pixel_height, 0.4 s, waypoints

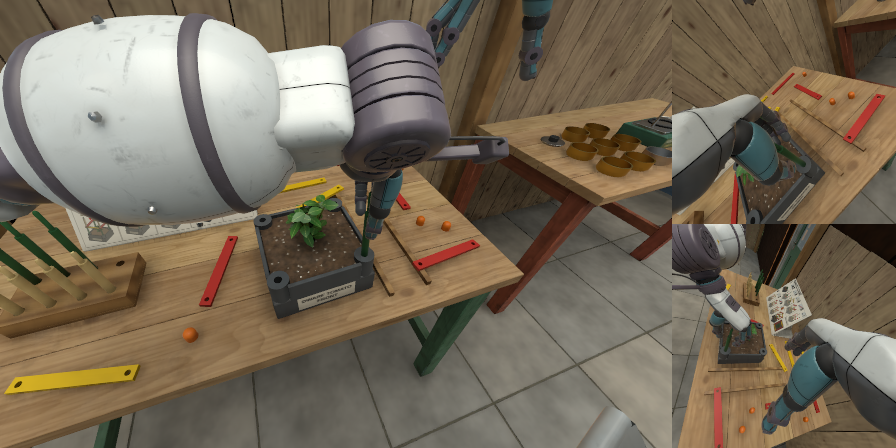R 223 100 467, 1 100 0, -98 1 22, 119, tips 21 -14 152, 30 130 154, 6 130 154. L 57 295 331, -2 100 1, 2 1 -100, 36, tips 22 -29 153, 34 -86 155, 9 -86 155. Base. Head -32 43. Camera 494, 0 68 73, 100 0 0

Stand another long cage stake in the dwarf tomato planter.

R478065394t500500500i500500500m500500500 L367175278t500500500i500501500m500500500 B500500500 E501500
